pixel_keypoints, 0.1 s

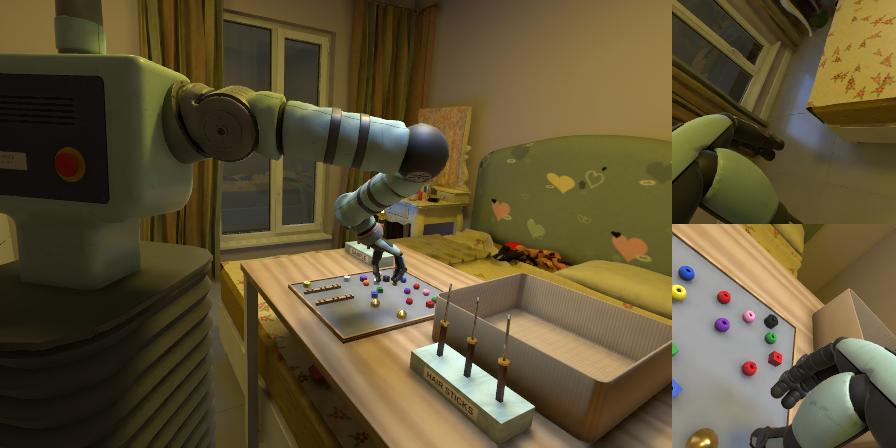R 128 136 906, -4 98 21, 99 1 16, 28, tips 12 19 105, 17 59 105, 4 60 106. L -728 -189 1083, -5 97 23, -17 22 -96, 81, tips 13 10 103, 18 -89 104, 3 -90 105. Base. Camera 1209, 5 -97 -23

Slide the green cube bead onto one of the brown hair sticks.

R549510563538574566552573563t500501500i500499500m500500500 L256344501 B500500500
